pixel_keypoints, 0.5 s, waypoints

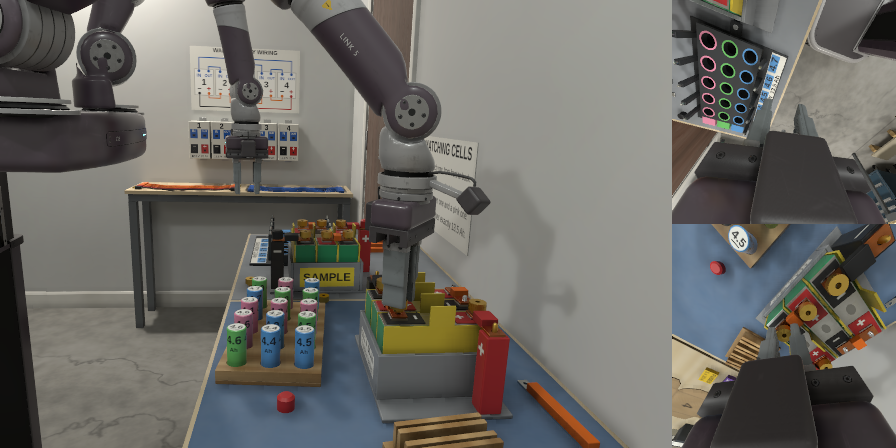R 80 88 609, -4 98 22, 50 -17 85, 20. L -212 -85 1150, -3 98 21, -96 3 -27, 34. Base. Camera 349, 3 -98 -21

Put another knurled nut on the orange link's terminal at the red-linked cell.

R568465500555607518567602483 L410370500 B500500500
